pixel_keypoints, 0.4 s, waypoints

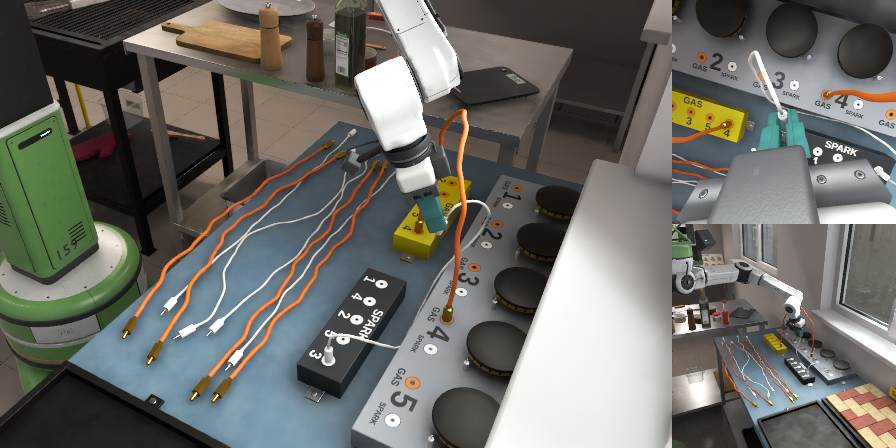R 152 -7 917, 38 74 56, -3 61 -79, 11. Base. Camera 721, 1 -79 -61

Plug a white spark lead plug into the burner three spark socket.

R581454541620535512619547522 B500500500
